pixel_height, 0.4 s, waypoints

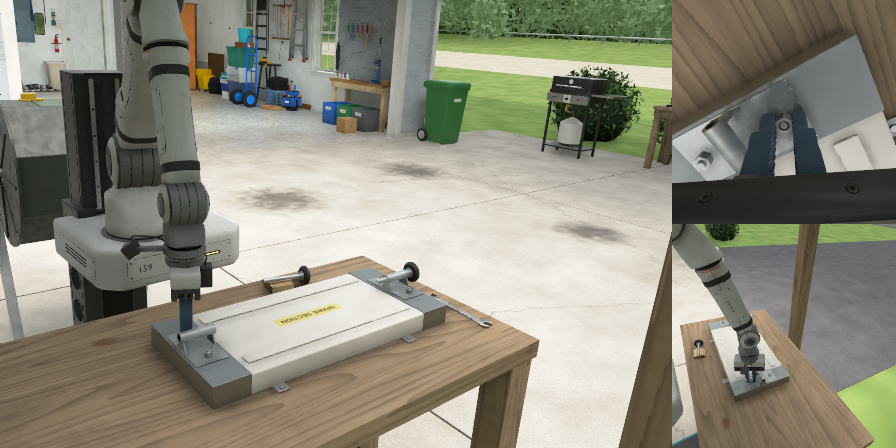R -234 499 920, 0 100 0, -25 0 97, 13. Base. Camera 563, 2 31 95, 100 -6 0

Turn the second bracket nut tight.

R185324065500504500494 B500500500
